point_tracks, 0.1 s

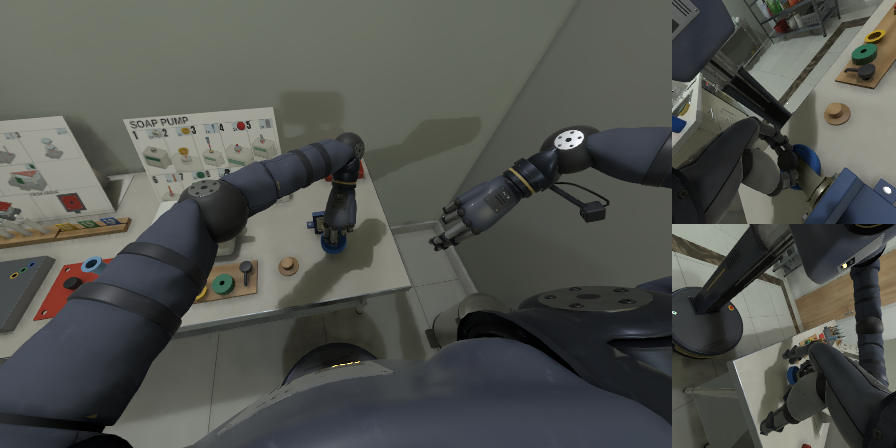R 256 13 493, -22 32 92, -77 53 -36, 96, tips 15 -8 124, 24 102 125, 6 102 126, -10 40 66, -22 39 60. L -7 24 610, 0 57 82, 19 -80 57, 27, tips 15 -25 125, 24 -67 126, 7 -67 126, -10 -43 56, -22 -41 51. Base. Head -16 55. Camera 1416, 0 -57 -82
0: (500.2, 208.1, 0.382)
1: (465.8, 215.2, 0.514)
2: (435.3, 243.5, 0.472)
3: (0.015, -0.008, 0.124)
4: (0.024, 0.102, 0.125)
5: (0.006, 0.102, 0.126)
6: (-0.010, 0.040, 0.066)
7: (-0.022, 0.039, 0.060)
10: (332.1, 203.4, 0.512)
11: (334.0, 224.9, 0.623)
12: (330.7, 239.2, 0.597)
13: (0.015, -0.025, 0.125)
14: (0.024, -0.067, 0.126)
15: (0.007, -0.067, 0.126)
16: (-0.010, -0.043, 0.056)
17: (-0.022, -0.041, 0.051)
base: (0.000, 0.000, 0.000)
head: (-0.276, 0.961)

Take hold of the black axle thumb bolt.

0: (499.9, 208.1, 0.382)
1: (465.6, 215.3, 0.514)
2: (435.2, 243.4, 0.472)
3: (0.015, -0.009, 0.124)
4: (0.024, 0.101, 0.125)
7: (-0.021, 0.039, 0.060)
10: (331.7, 203.3, 0.512)
11: (332.1, 223.8, 0.626)
12: (332.2, 240.4, 0.595)
13: (0.015, -0.021, 0.125)
14: (0.024, -0.072, 0.126)
15: (0.007, -0.071, 0.126)
17: (-0.021, -0.041, 0.052)
